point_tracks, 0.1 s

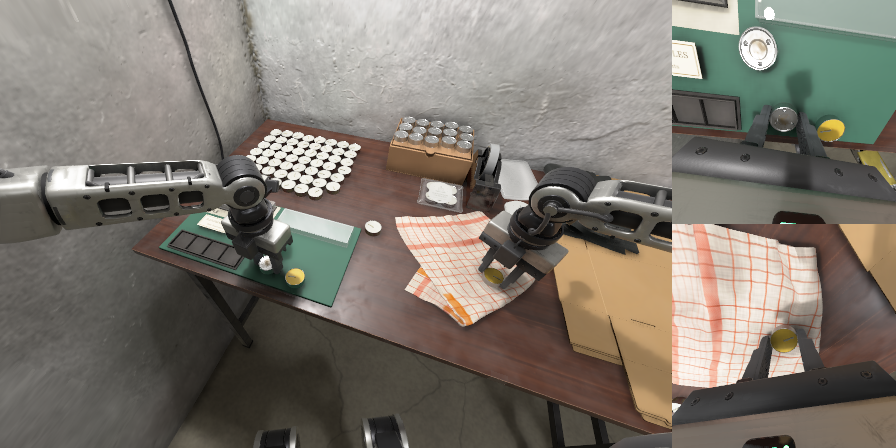R 311 97 533, 0 66 75, 60 60 -53, 36. L -136 78 550, 0 66 75, 90 33 -29, 36. Base. Head -6 49. Camera 1236, 0 -66 -75
0: (526.7, 234.2, 0.443)
1: (481.8, 263.2, 0.548)
2: (507.8, 283.0, 0.519)
10: (253.6, 222.2, 0.460)
11: (278.8, 266.8, 0.542)
12: (255.8, 256.5, 0.558)
base: (0.000, 0.000, 0.000)
head: (-0.099, 0.852)

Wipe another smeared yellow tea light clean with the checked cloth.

0: (526.6, 235.6, 0.444)
1: (482.5, 265.0, 0.548)
2: (506.7, 283.5, 0.520)
10: (253.5, 222.2, 0.460)
11: (277.9, 266.5, 0.543)
12: (256.5, 256.9, 0.558)
